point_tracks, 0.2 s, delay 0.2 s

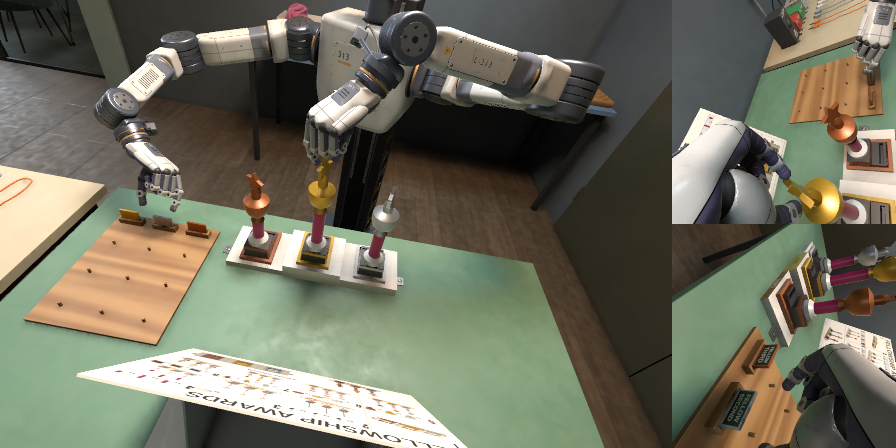R -419 -49 770, -18 97 16, 98 18 -2, 38, tips 15 10 124, 15 83 126, 6 44 74, -10 40 66, -21 39 59. L -17 -120 586, -12 71 69, 88 -25 40, 11, tips 13 -29 124, 15 -66 125, 7 -44 69, -9 -40 63, -21 -38 57. Base. Camera 1417, 12 -71 -69
0: (162.3, 151.1, 0.752)
1: (145.7, 200.0, 0.771)
2: (169.5, 204.4, 0.770)
3: (0.015, 0.010, 0.124)
4: (0.015, 0.083, 0.126)
5: (0.006, 0.044, 0.074)
6: (-0.010, 0.040, 0.066)
7: (-0.021, 0.039, 0.059)
10: (332.9, 89.6, 0.503)
11: (332.9, 154.6, 0.593)
12: (317.5, 157.4, 0.580)
13: (0.013, -0.029, 0.124)
14: (0.015, -0.066, 0.125)
15: (0.007, -0.044, 0.069)
16: (-0.009, -0.040, 0.063)
17: (-0.021, -0.038, 0.057)
base: (0.000, 0.000, 0.000)

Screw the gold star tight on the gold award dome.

0: (162.2, 151.0, 0.752)
1: (145.5, 199.9, 0.771)
2: (169.4, 204.3, 0.770)
6: (-0.010, 0.040, 0.065)
7: (-0.022, 0.039, 0.059)
10: (332.3, 89.3, 0.504)
11: (326.5, 151.3, 0.598)
12: (323.2, 160.2, 0.576)
13: (0.015, -0.029, 0.124)
14: (0.015, -0.064, 0.125)
15: (0.007, -0.043, 0.072)
16: (-0.010, -0.040, 0.065)
17: (-0.021, -0.038, 0.058)
